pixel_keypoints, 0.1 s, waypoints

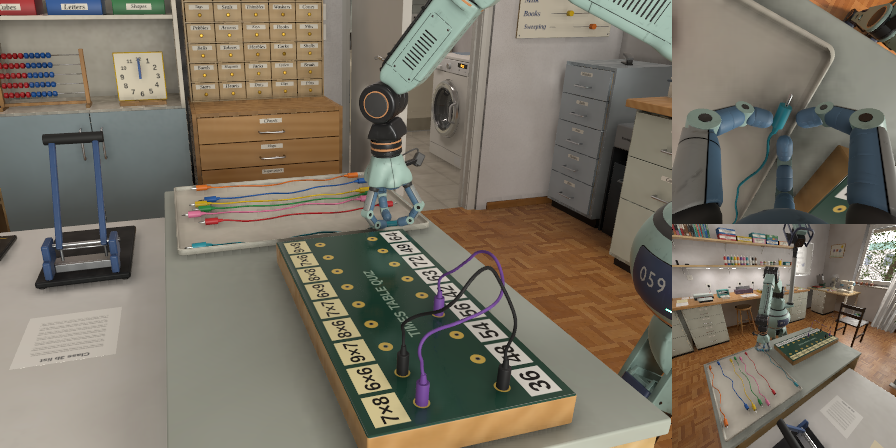R 109 2 1146, 8 91 40, 18 38 -91, 27, tips 0 -21 133, 19 11 132, -18 11 131. Base. Camera 436, 0 -93 -37

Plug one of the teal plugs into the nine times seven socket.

R550417501550493503557508498t500499500i500500500m498500502 B500501500
